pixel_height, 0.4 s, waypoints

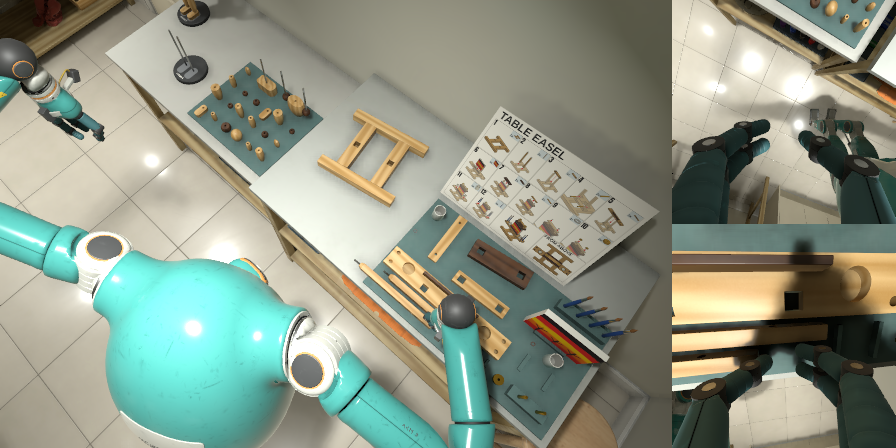R 251 1064 108, 9 99 -8, 73 -12 -67, 24, tips 0 -21 145, 12 20 146, -12 20 146. L -597 800 539, 0 100 0, 95 0 -32, 30, tips 0 25 146, 12 -23 147, -12 -23 147. Base. Camera 1102, -2 93 36, 100 2 0

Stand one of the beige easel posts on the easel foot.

R437328038500500500501t500499500i500500500m500500500 L088132302500500500499t500501500i500500500m500500500 B500500500
